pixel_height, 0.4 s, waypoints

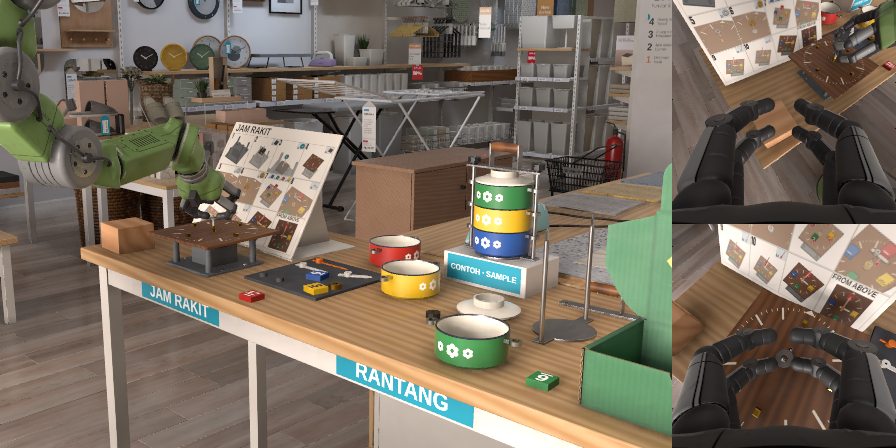R -256 347 1687, 16 67 72, 98 0 -22, 11, tips 18 -14 131, 18 13 130, -18 15 131, -18 -15 131. L -532 265 1783, 78 62 13, 17 0 -99, 21, tips 18 18 147, 18 -18 147, -18 -18 147, -18 18 147. Base. Camera 462, 0 22 98, 100 0 0

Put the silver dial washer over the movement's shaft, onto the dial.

R215220092500500500501t500500500i500500500m500490495r500510494 L096165197500500500501t500500499i500500499m500500499r500500500 B500500500
